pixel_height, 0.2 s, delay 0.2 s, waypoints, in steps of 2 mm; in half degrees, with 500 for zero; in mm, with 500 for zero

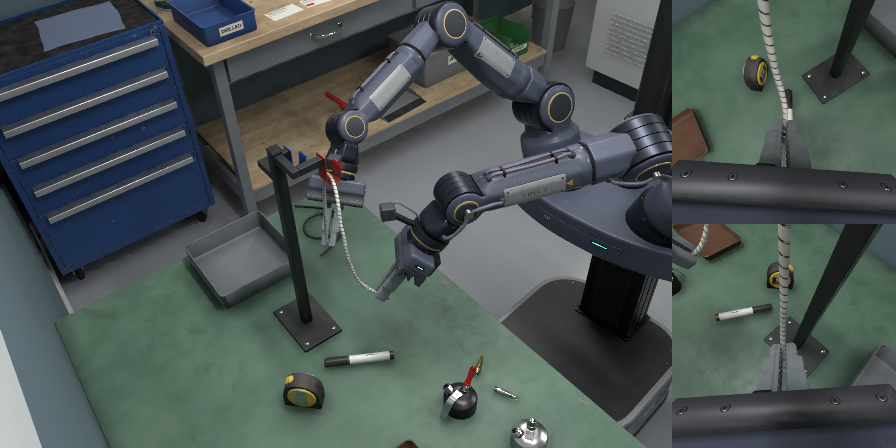R -96 874 927, -22 70 -68, -97 -17 15, 5. L 2 865 776, -59 79 -14, 3 20 98, 5. Camera 1897, -6 67 74, 100 9 0

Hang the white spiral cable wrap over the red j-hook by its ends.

R330246509500500495495 L378288513506496498495
